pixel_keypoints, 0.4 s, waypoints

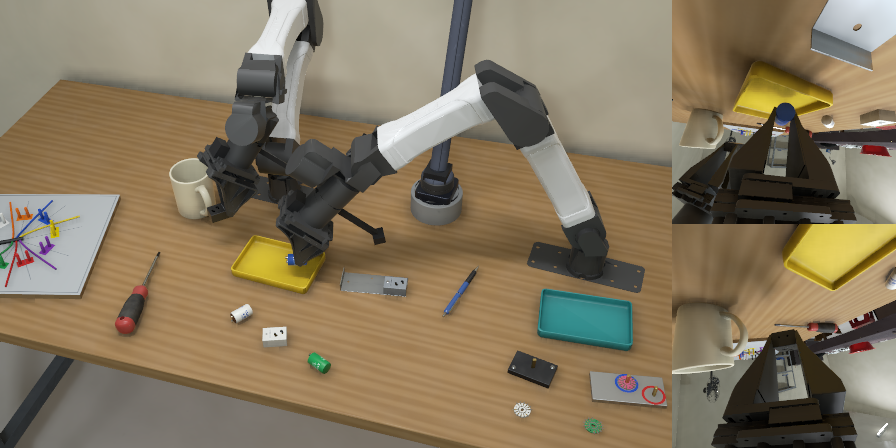R -195 -32 1499, -54 78 31, 41 56 -72, 27. L -61 60 1461, -61 59 53, -3 65 -76, 20. Camera 1054, -4 -74 -67

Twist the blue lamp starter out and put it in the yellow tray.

R427394500391464497397481503 L503501511461566514463549508
